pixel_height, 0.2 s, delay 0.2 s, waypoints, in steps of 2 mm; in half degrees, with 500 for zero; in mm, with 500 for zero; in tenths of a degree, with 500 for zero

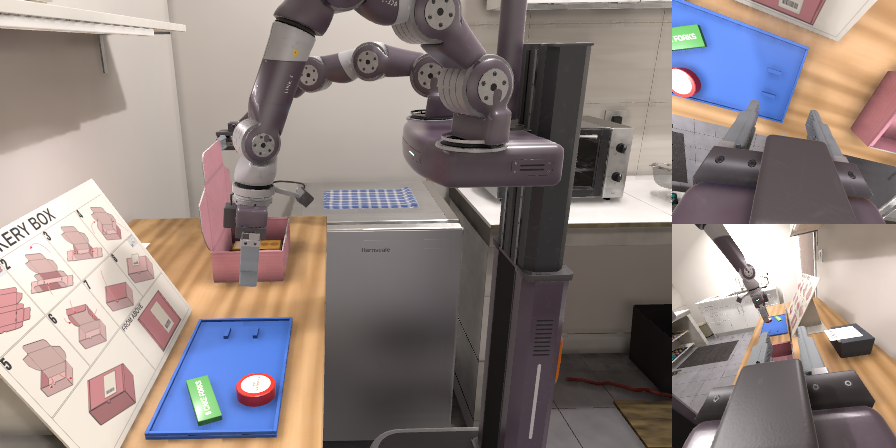R -269 229 1289, -1 -1 -100, -100 0 1, 39. L -155 362 831, -12 99 -1, -13 -1 99, 69. Base. Camera 1378, 0 32 95, 100 1 0

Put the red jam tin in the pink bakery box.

R228145575 L251300504499503500500 B500500500
